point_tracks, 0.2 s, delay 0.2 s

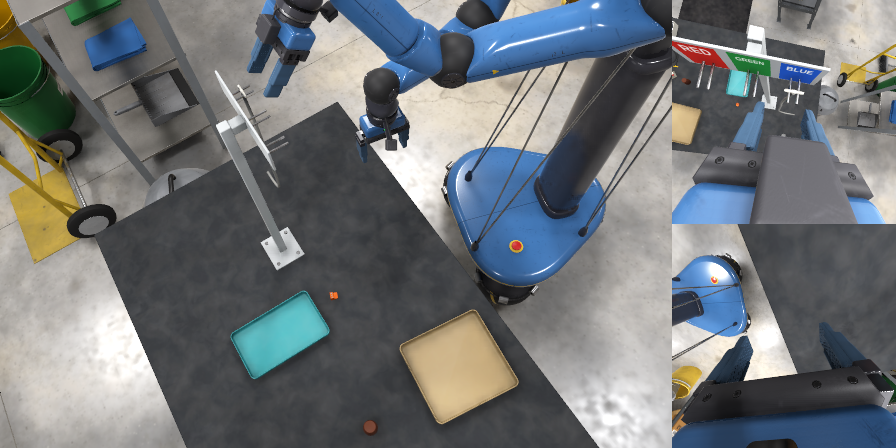R 115 -184 1369, 9 46 88, -93 36 -10, 94. L -124 -253 977, -44 63 64, -51 -76 41, 54. Camera 2155, -10 -41 -90
0: (381.2, 116.3, 1.264)
1: (403.5, 139.1, 1.375)
2: (360.5, 155.6, 1.364)
10: (290.4, 17.3, 0.900)
11: (254.0, 63.4, 0.992)
12: (273.4, 91.3, 0.962)

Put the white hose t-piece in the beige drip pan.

0: (381.3, 116.4, 1.263)
1: (403.6, 139.2, 1.375)
2: (360.6, 155.6, 1.364)
10: (280.5, 4.5, 0.878)
11: (243.4, 52.6, 0.968)
12: (263.0, 81.0, 0.939)
